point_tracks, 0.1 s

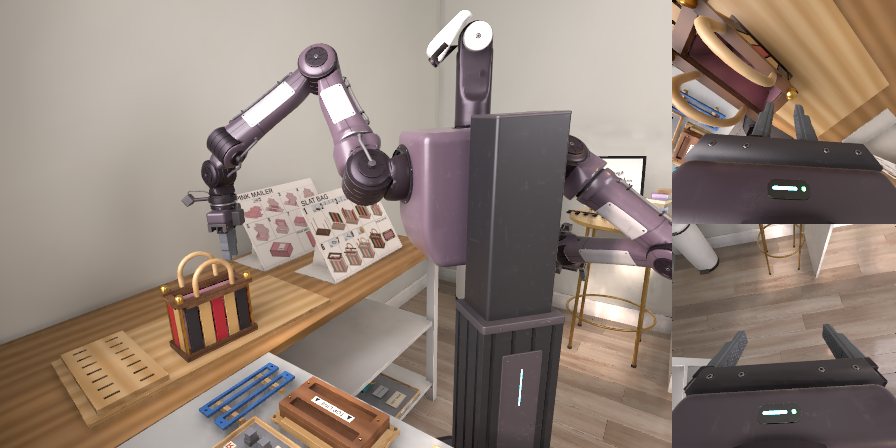R 740 157 1291, 52 54 66, 71 15 -69, 110. L -272 75 1017, 6 96 27, 13 -28 95, 29. Base. Camera 542, -6 -96 -27
0: (556.0, 253.2, 1.211)
1: (540.3, 266.6, 1.335)
2: (584.2, 276.0, 1.246)
10: (223.0, 206.8, 0.984)
11: (232.9, 248.8, 1.040)
12: (225.6, 255.4, 0.994)
base: (0.000, 0.000, 0.000)

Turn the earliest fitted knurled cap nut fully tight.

10: (222.1, 206.8, 0.988)
11: (229.7, 248.8, 1.044)
12: (227.3, 255.1, 0.997)
